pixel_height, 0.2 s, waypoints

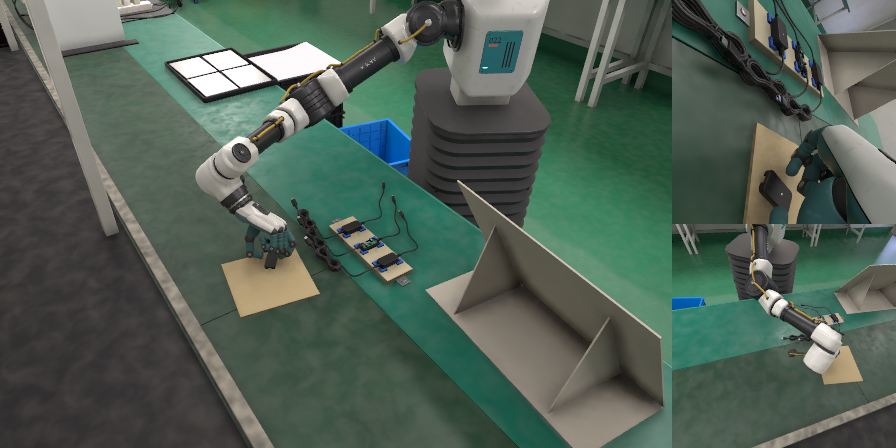R -149 799 898, 1 91 -41, 100 -4 -7, 19, tips 16 23 107, 17 71 108, 7 44 74, -10 40 66, -22 39 59. Base. Camera 810, 0 61 79, 100 1 0

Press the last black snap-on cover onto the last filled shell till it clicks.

R271262003500499501501t501499500i500500500m500499499r500500499l500500500 B500500500
